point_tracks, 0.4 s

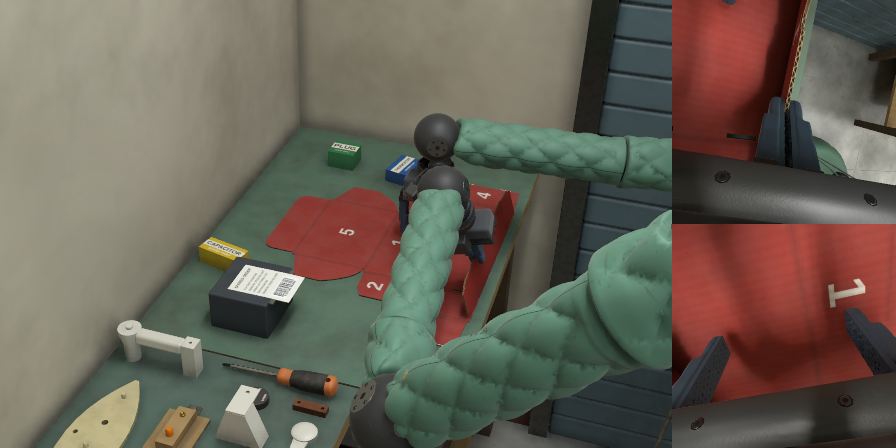R 188 14 1919, 0 84 55, -94 -19 29, 101. L 259 59 1798, 38 54 75, 90 -4 -43, 2. Camera 1902, 0 -84 -55
0: (433.9, 177.4, 1.853)
1: (460.6, 236.1, 1.901)
2: (401.1, 224.2, 1.937)
10: (457.4, 219.2, 1.708)
11: (481.9, 254.8, 1.793)
12: (470.2, 255.1, 1.803)

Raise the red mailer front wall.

10: (485.2, 223.4, 1.693)
11: (490.4, 259.0, 1.791)
12: (479.7, 256.5, 1.797)
